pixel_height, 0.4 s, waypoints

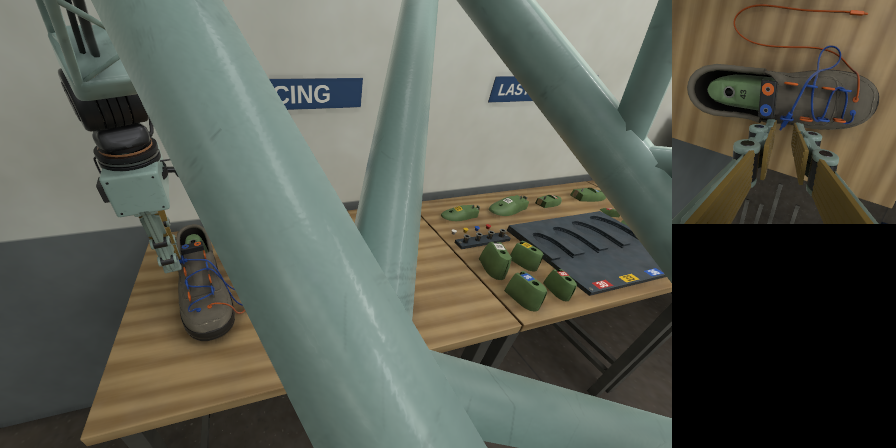R -346 447 507, -4 99 10, 40 10 -91, 24. Camera 585, 2 56 83, 100 -3 0

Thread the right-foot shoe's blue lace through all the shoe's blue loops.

R169256138500500500476
